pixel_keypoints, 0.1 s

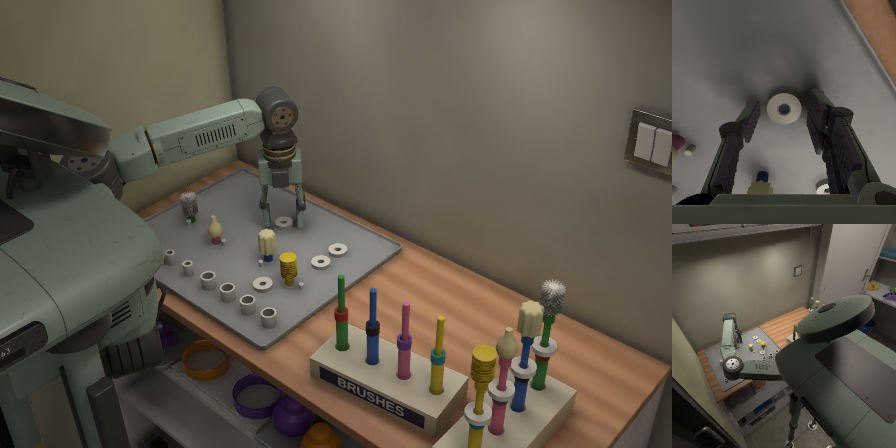R -108 -14 1729, 2 82 57, 100 -5 4, 52. Base. Camera 993, -2 -82 -57

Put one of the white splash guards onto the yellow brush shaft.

R444413500429490500464487500 B500500500
